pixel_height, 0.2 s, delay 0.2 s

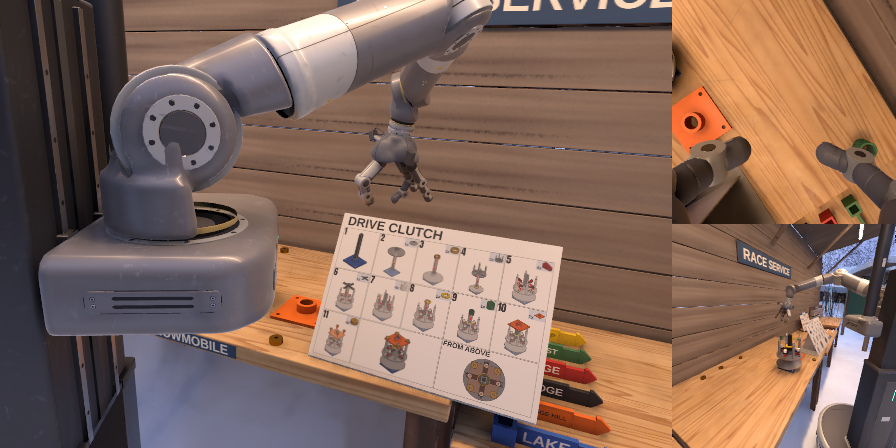R 129 238 1097, -14 97 22, 85 0 52, 59, tips 0 -42 165, 30 124 157, 0 40 167, -30 125 157. Base. Camera 496, 1 27 96, 100 -5 0

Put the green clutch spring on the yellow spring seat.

R417224198507557502501t500500500i500500500m500500500r500500501
